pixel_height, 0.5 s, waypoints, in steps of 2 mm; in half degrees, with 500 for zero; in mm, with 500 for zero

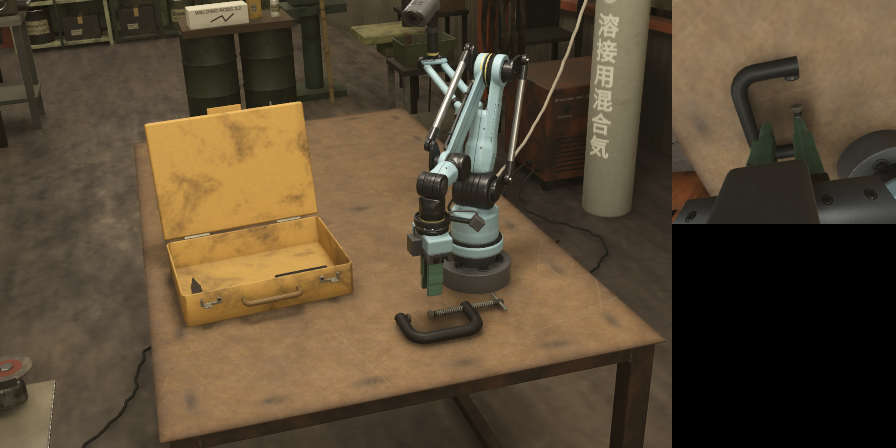R 140 821 1459, -2 100 0, -24 -1 97, 22. Camera 1752, -2 42 91, 100 6 0

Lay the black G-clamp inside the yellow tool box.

R444290462500501498500
